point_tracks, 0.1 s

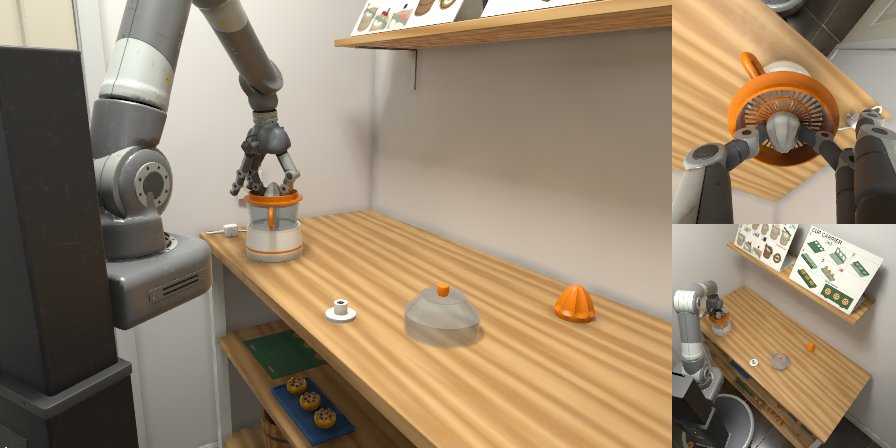R -161 -86 1304, 6 92 39, -88 -14 45, 38, tips 0 -32 175, 30 104 173, 0 29 177, -30 97 176. Camera 434, 1 -96 -26
0: (267.4, 143.7, 1.257)
1: (281.8, 190.7, 1.291)
2: (263.2, 188.2, 1.317)
3: (0.000, -0.032, 0.175)
4: (0.030, 0.104, 0.173)
5: (0.000, 0.029, 0.177)
6: (-0.030, 0.097, 0.176)

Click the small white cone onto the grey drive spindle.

0: (267.4, 148.6, 1.260)
1: (279.3, 195.1, 1.297)
2: (265.4, 193.2, 1.316)
3: (0.000, -0.005, 0.166)
4: (0.030, 0.109, 0.169)
5: (0.000, -0.013, 0.159)
6: (-0.030, 0.095, 0.176)
